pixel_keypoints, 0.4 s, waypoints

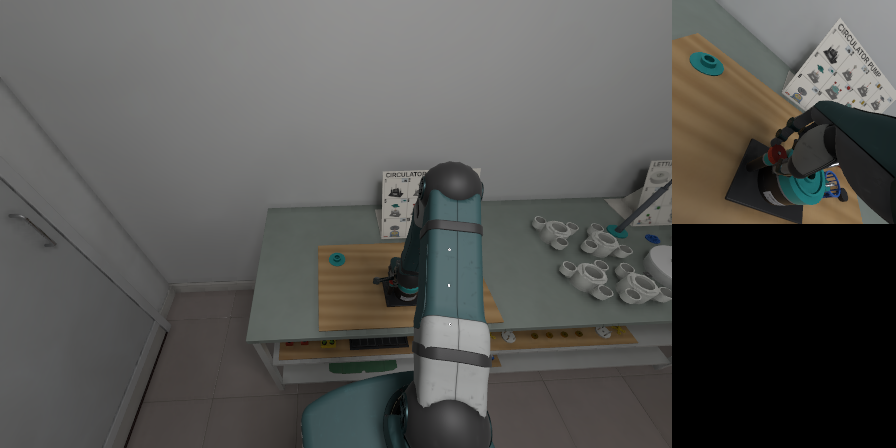R 204 198 1007, 0 68 73, 15 -72 68, 6, tips 6 31 125, 26 59 126, 6 45 76. Camera 1739, 0 -68 -73

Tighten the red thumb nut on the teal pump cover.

R561552500556584504556579496t514515494i493486493m500500499
